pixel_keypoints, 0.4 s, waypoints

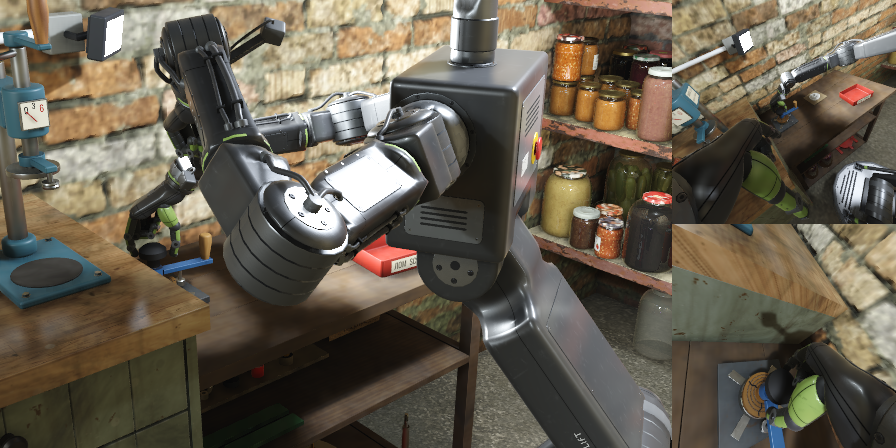R -348 50 1603, 0 93 37, -100 1 -3, 38, tips 15 10 124, 15 83 125, 6 44 74, -10 40 65, -22 40 57. L -141 -76 1112, 27 82 51, 49 34 -80, 72, tips 15 12 123, 15 -106 124, 6 -44 74, -10 -40 66, -21 -39 60. Base. Camera 750, 1 -93 -37

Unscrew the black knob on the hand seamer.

R312448500324543489309532511t500500500i500500500m500500500r500500501l500500502 L361291500t500500500i500500500m500500501r500500500l500500500 B500500500
